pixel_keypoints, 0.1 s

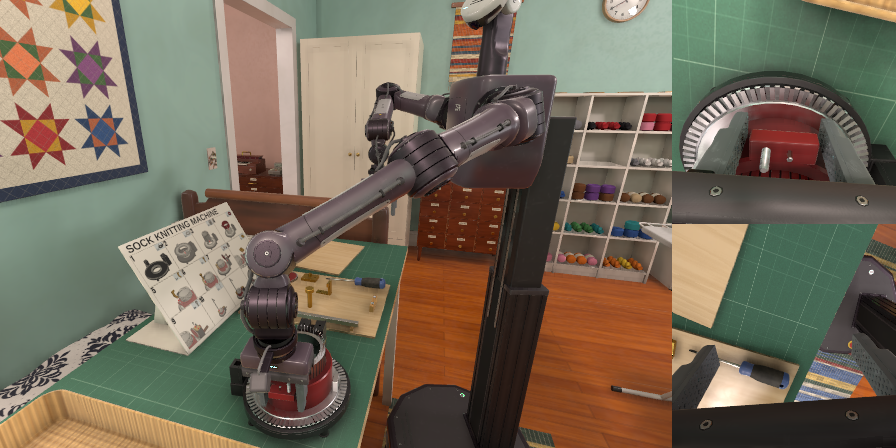R 144 -40 1211, 0 95 31, 99 -4 13, 110. L -94 312 603, 2 91 42, -98 -6 17, 58. Base. Camera 560, 0 -95 -32

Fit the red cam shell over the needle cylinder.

R541432500 L440685499423756501470767498 B500500500
